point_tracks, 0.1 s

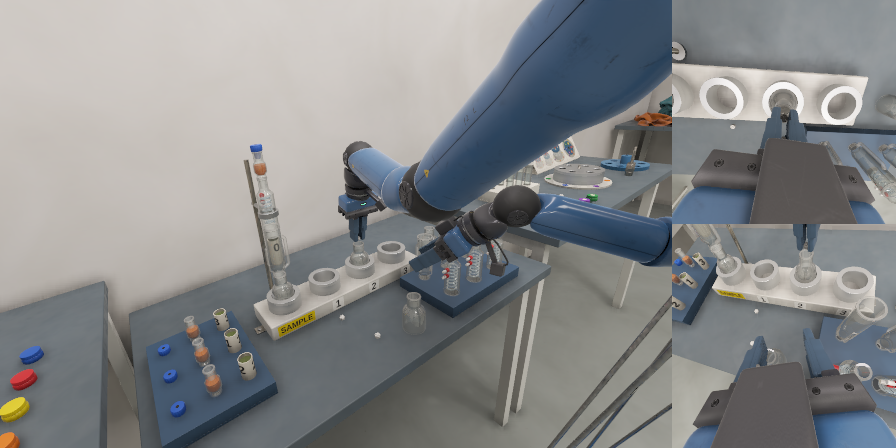R 192 76 724, -58 48 66, 55 -37 75, 53. L 59 30 891, 1 85 52, 89 -25 38, 12. Camera 533, -9 -92 -39
0: (466.2, 232.2, 0.645)
1: (415.0, 264.6, 0.697)
2: (426.3, 249.9, 0.752)
10: (357.4, 194.7, 0.829)
11: (361.4, 232.4, 0.898)
12: (351.6, 235.4, 0.885)

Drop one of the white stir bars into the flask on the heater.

0: (466.1, 232.2, 0.645)
1: (414.9, 264.6, 0.697)
2: (426.2, 249.9, 0.752)
10: (357.6, 198.2, 0.833)
11: (361.0, 235.6, 0.901)
12: (352.3, 238.3, 0.890)
